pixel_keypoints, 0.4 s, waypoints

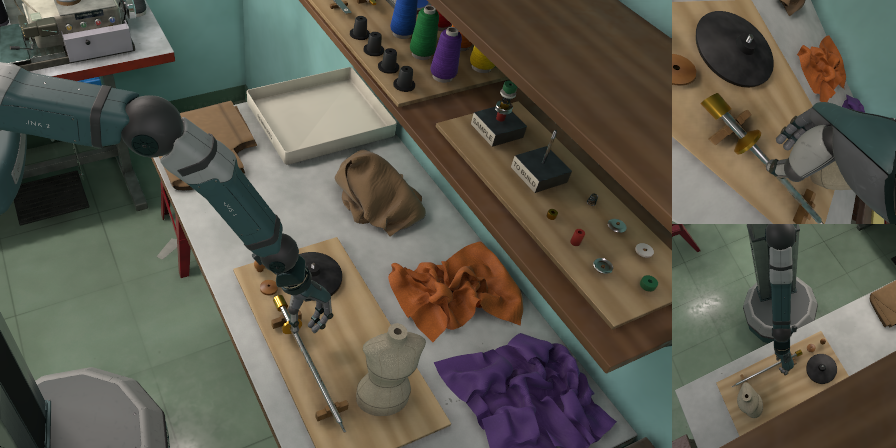R -68 220 1481, -22 87 44, 83 -7 55, 28, tips 15 25 125, 21 68 125, 4 68 125. Camera 1317, 7 -68 -73

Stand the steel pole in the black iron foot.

R475604512453673511475668512t500500499i500500500m500500500
